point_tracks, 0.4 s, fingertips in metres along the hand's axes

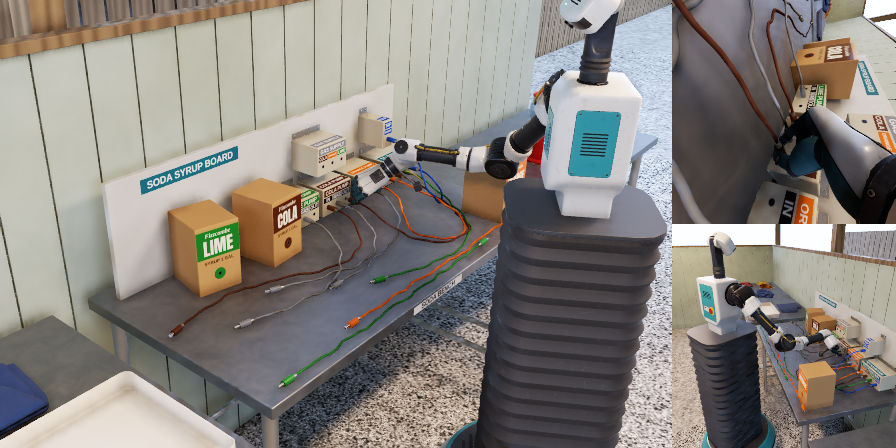R 64 -75 2398, -52 48 70, -63 33 -70, 3, tips 15 34 124, 16 60 125, 7 45 62, -10 43 56, -22 42 51. Base. Camera 1053, 1 -90 -44
0: (376.0, 180.0, 2.314)
1: (357.3, 198.5, 2.406)
2: (352.9, 200.7, 2.390)
3 thumb: (0.015, 0.034, 0.124)
4 index: (0.016, 0.060, 0.125)
5 middle: (0.007, 0.045, 0.062)
6 ring: (-0.010, 0.043, 0.056)
7 little: (-0.022, 0.042, 0.051)
base: (0.000, 0.000, 0.000)

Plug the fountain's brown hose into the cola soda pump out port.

0: (374.7, 179.7, 2.317)
1: (355.7, 198.4, 2.408)
2: (351.9, 200.3, 2.394)
3 thumb: (0.017, 0.047, 0.120)
4 index: (0.018, 0.047, 0.121)
6 ring: (-0.010, 0.042, 0.056)
base: (0.000, 0.000, -0.001)
